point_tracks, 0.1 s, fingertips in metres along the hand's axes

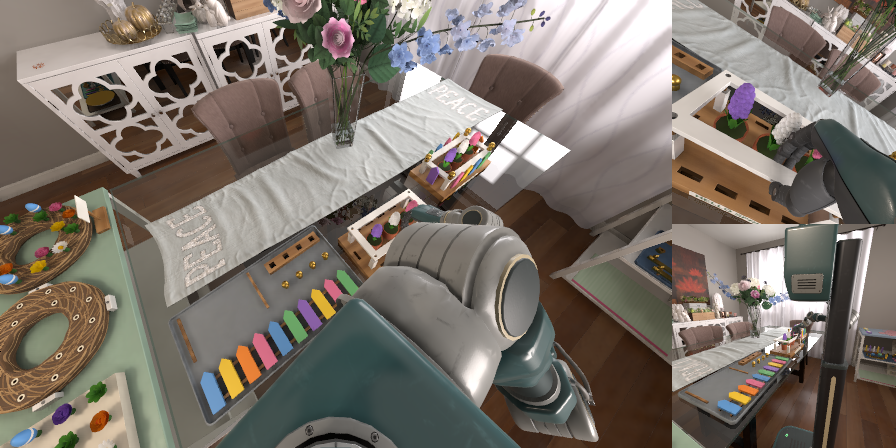R 238 23 722, -15 50 85, -56 -76 34, 18, tips 15 31 124, 24 63 125, 6 63 125, -10 43 56, -22 42 51. Base. Head -46 60. Camera 755, 0 -50 -87
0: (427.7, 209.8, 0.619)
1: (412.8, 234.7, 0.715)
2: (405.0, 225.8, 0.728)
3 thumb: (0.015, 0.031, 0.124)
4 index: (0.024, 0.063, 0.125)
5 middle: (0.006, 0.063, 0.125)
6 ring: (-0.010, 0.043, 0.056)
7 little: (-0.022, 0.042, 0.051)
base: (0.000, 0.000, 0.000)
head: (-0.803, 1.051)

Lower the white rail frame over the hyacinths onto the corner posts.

0: (427.4, 210.4, 0.622)
1: (411.0, 233.3, 0.721)
2: (406.4, 228.0, 0.728)
3 thumb: (0.018, 0.052, 0.117)
4 index: (0.022, 0.051, 0.121)
5 middle: (0.005, 0.053, 0.121)
6 ring: (-0.010, 0.043, 0.055)
7 little: (-0.021, 0.041, 0.051)
